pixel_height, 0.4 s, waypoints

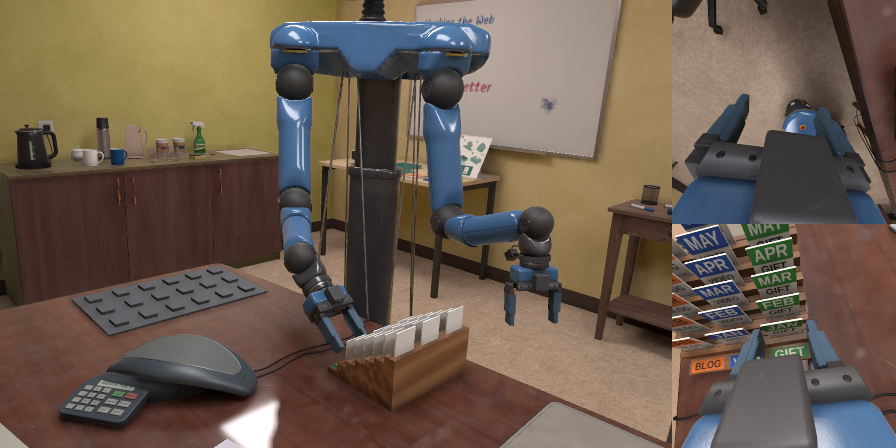R 48 528 1042, 52 61 -60, -75 0 -66, 61. L 471 511 1152, 5 99 -9, -99 4 -11, 94. Base. Camera 598, 1 25 97, 100 -3 0

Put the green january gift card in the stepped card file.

R336307131500500500533 L530317088 B500500500
